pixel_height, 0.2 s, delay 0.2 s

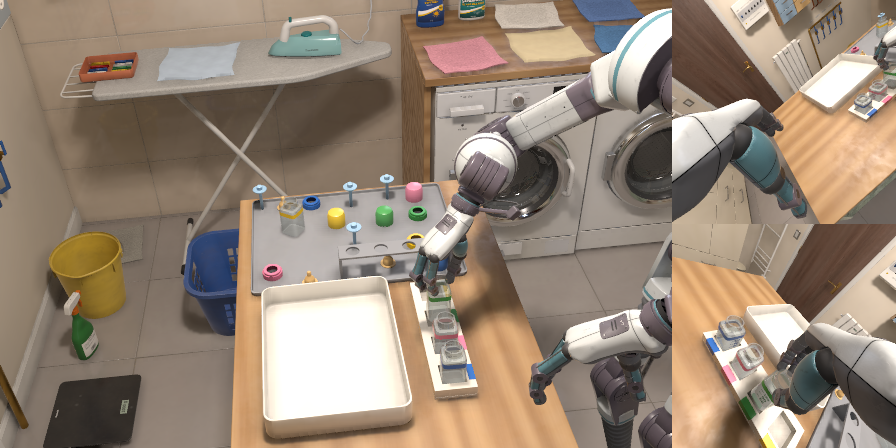R 159 1128 1269, -5 100 0, -83 -4 -55, 32, tips 22 32 153, 34 84 155, 9 86 155. L 324 917 771, 0 100 -1, 99 0 -13, 119, tips 21 14 152, 30 -130 154, 6 -130 154. Base. Camera 1268, -4 60 80, 100 6 0

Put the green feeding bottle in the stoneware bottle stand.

R438286123500499500485t501511497i499495499m500492498 L588388352 B500500500
